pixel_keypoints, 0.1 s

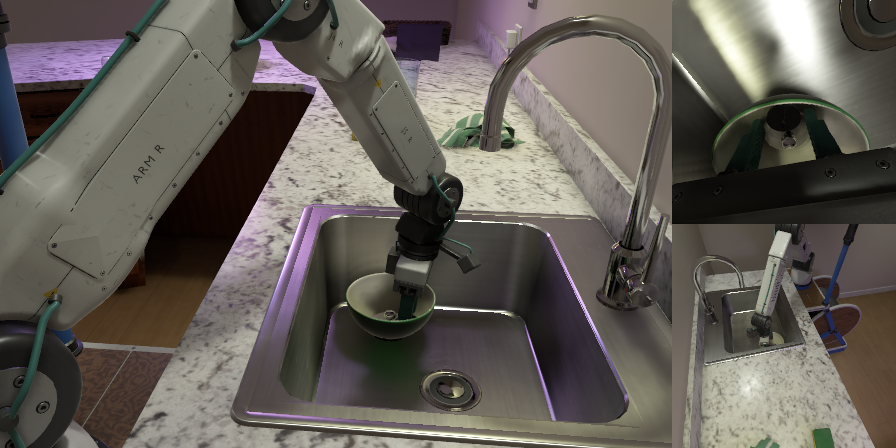R 119 151 999, -9 89 46, -30 41 -86, 47. Camera 610, 0 -90 -44

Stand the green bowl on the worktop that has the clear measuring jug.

R579527486573603491566640485
